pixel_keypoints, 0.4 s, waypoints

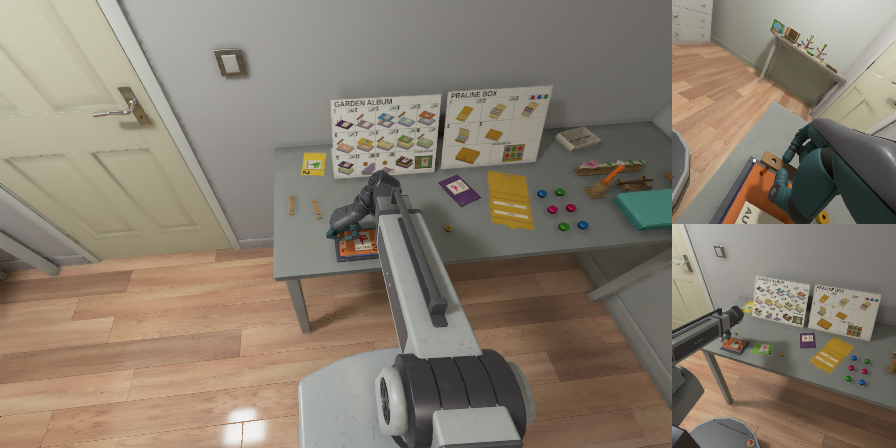R 21 51 948, 1 68 73, -100 6 -4, 0, tips 18 35 104, 19 60 105, 7 33 70, -8 29 64, -17 31 56. Base. Camera 864, 0 -57 -82

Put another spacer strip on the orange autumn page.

R506484504509524504503524504t500507495i501492495m500500500r499500500l501500500 B500500500
